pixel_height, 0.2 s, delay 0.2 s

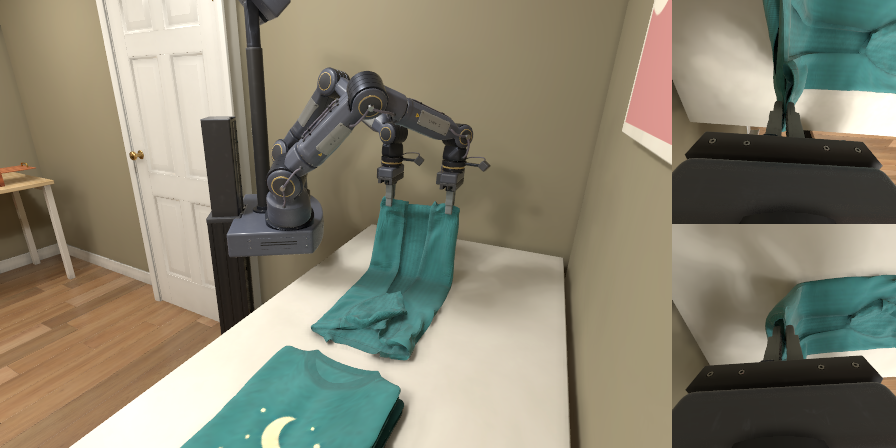R 347 351 1093, 0 100 -1, -49 -1 -87, 6. L 177 353 1182, -1 100 0, -48 0 -88, 5. Base. Camera 580, 0 34 94, 100 1 0

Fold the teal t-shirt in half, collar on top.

R448209229500500500501 L389201228500500500499 B444419500
